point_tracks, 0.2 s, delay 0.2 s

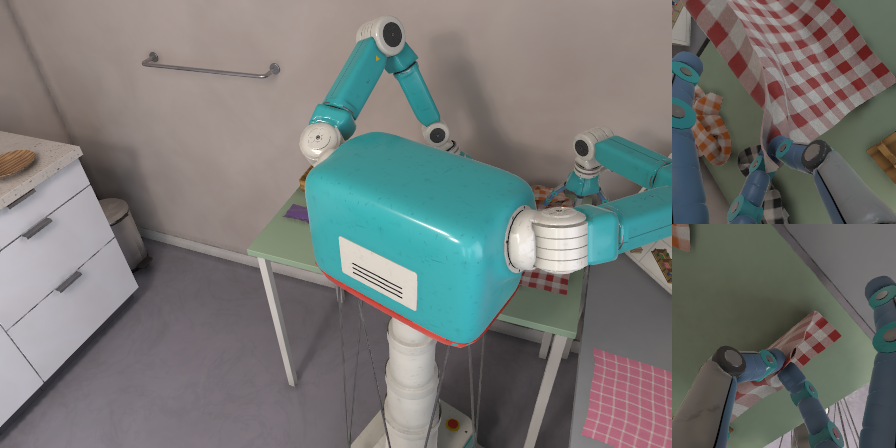R 640 -44 1363, 14 69 71, -39 70 -60, 0, tips 0 -8 121, 75 0 122, 0 3 119, -75 0 122. L 394 -98 1466, 59 71 38, -39 66 -64, 0, tips 0 -5 120, 75 0 122, 0 -9 126, -75 0 121. Base. Camera 1095, -9 -78 -62
0: (584.7, 172.1, 1.278)
1: (575.9, 203.9, 1.369)
2: (575.1, 209.0, 1.357)
3: (0.000, -0.008, 0.121)
4: (0.075, 0.000, 0.122)
5: (0.000, 0.003, 0.119)
6: (-0.075, 0.000, 0.122)
10: (451.8, 156.7, 1.420)
11: (472.1, 190.9, 1.460)
12: (473.6, 186.5, 1.472)
13: (0.000, -0.005, 0.120)
14: (0.075, 0.000, 0.122)
15: (0.000, -0.009, 0.126)
16: (-0.075, 0.000, 0.121)
base: (0.000, 0.000, 0.000)

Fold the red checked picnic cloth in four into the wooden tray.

0: (582.4, 176.4, 1.322)
1: (574.4, 206.1, 1.415)
2: (573.6, 211.2, 1.403)
3: (0.000, 0.019, 0.097)
4: (0.076, 0.000, 0.122)
5: (0.000, -0.029, 0.084)
10: (455.4, 160.6, 1.463)
11: (473.8, 193.6, 1.507)
12: (475.3, 189.2, 1.519)
13: (0.000, -0.032, 0.093)
15: (0.000, 0.037, 0.074)
16: (-0.076, 0.000, 0.121)
